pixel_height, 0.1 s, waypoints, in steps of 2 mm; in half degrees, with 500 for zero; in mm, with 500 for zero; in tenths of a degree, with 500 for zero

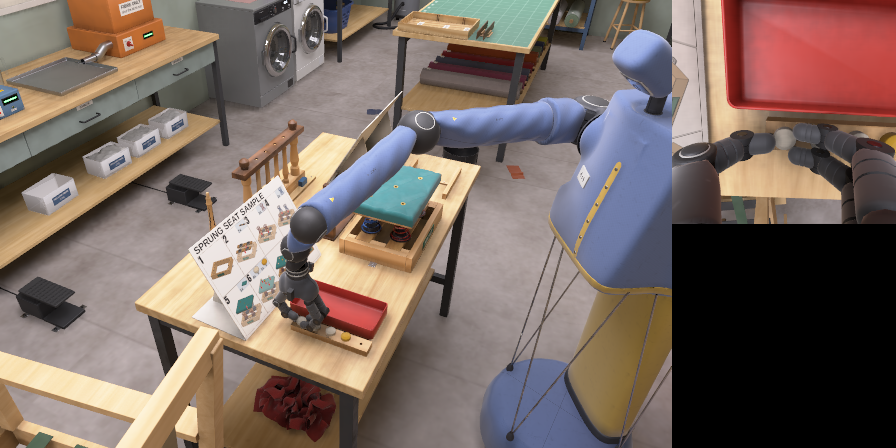R -100 1106 1070, 1 100 0, 90 -1 -44, 16, tips 0 -21 158, 15 19 160, -15 16 160. Base. Camera 1992, 0 58 81, 100 0 0

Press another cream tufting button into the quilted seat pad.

R300321442500500501486t500506497i500493498m500494497 B500500501
